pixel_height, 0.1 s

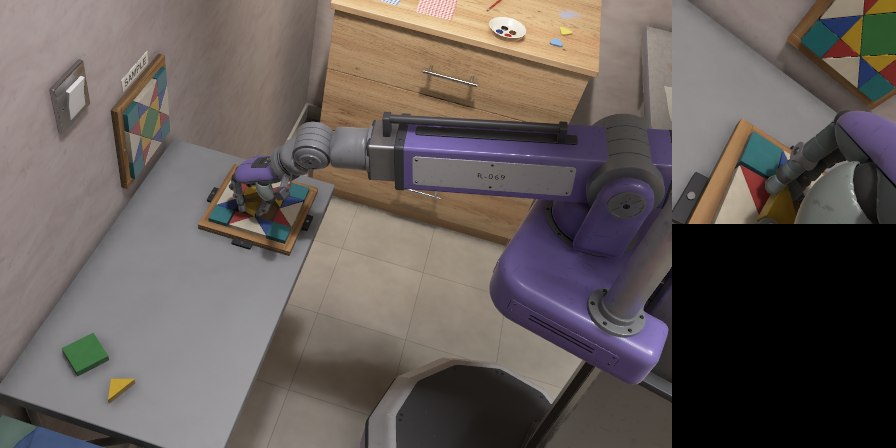R -46 1016 972, 1 100 0, -91 0 42, 20, tips 15 29 121, 24 62 122, 6 67 123, -8 29 65, -17 31 56. Base. Camera 1071, 9 73 68, 99 -12 0

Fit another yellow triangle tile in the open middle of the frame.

R258200054500480500485t501514495i499495499m500490496r500500498l500500501 B500500500
